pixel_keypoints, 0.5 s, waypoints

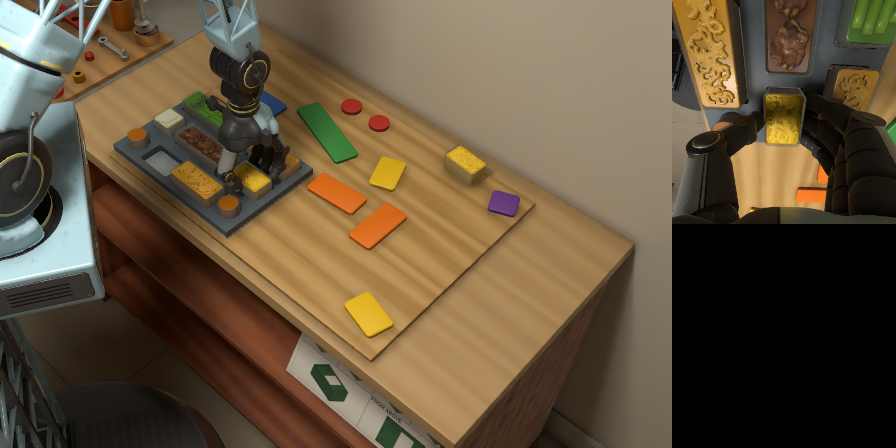R -173 -101 1650, -1 66 75, 68 -55 49, 49, tips 0 -37 176, 30 34 178, 0 34 178, -30 34 178. Base. Camera 1243, 2 -66 -75

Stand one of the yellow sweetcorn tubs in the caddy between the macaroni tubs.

R412343487402425487429396489t500495500i500505500m500505500r500505500 B500500500
